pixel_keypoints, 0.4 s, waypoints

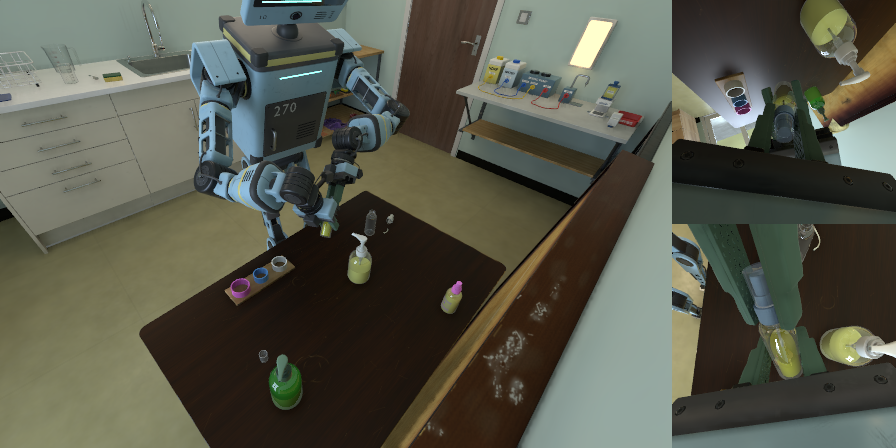R -19 2 910, 34 44 83, 89 14 -44, 30. L -13 -50 907, -23 97 -12, 58 3 -81, 22. Base. Camera 1545, 4 -76 -65

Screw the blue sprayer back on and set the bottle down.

R476469500486498499499501503 L504414501495471501493474500 B500500500
